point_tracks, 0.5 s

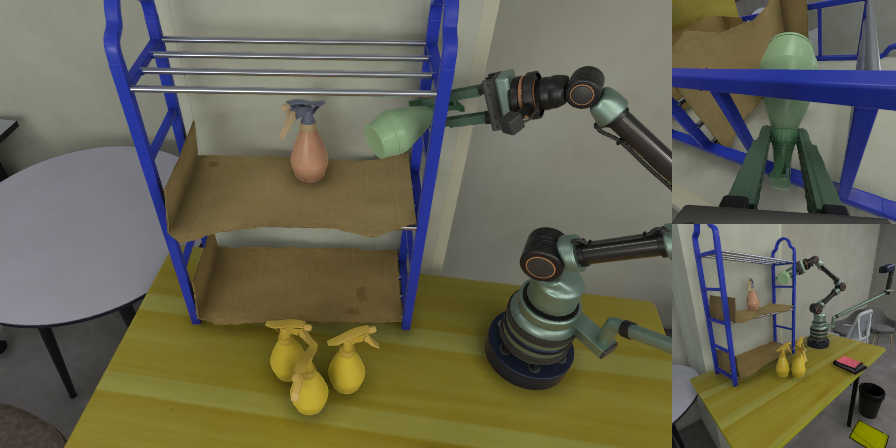R 163 -188 865, -80 2 61, -34 -84 -42, 29. Camera 982, 0 -72 -69
0: (503.6, 99.3, 0.792)
1: (436.2, 124.4, 0.876)
2: (428.5, 96.9, 0.855)

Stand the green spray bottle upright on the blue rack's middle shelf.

0: (494.7, 106.1, 0.802)
1: (427.2, 122.5, 0.884)
2: (418.5, 102.7, 0.852)
